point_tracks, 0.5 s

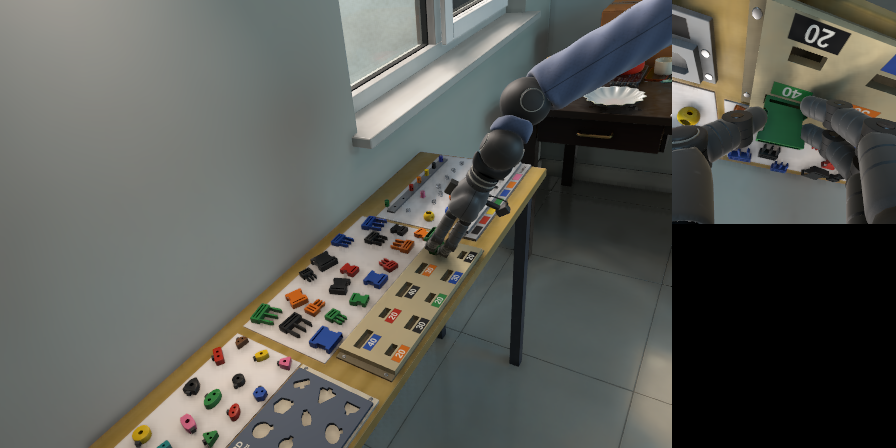R 234 32 1108, -29 65 71, -37 61 -70, 32, tips 0 -28 176, 15 25 177, -15 28 178. Base. Camera 691, -16 -84 -53
0: (464.6, 200.9, 1.024)
1: (441.9, 230.1, 1.127)
2: (436.8, 244.6, 1.090)
3: (0.000, -0.028, 0.176)
4: (0.015, 0.025, 0.177)
5: (-0.015, 0.028, 0.178)
base: (0.000, 0.000, 0.000)

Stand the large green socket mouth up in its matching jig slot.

0: (460.5, 198.7, 1.027)
1: (443.0, 232.0, 1.126)
2: (438.4, 245.2, 1.091)
3: (0.000, -0.027, 0.176)
4: (0.015, 0.026, 0.177)
5: (-0.015, 0.024, 0.178)
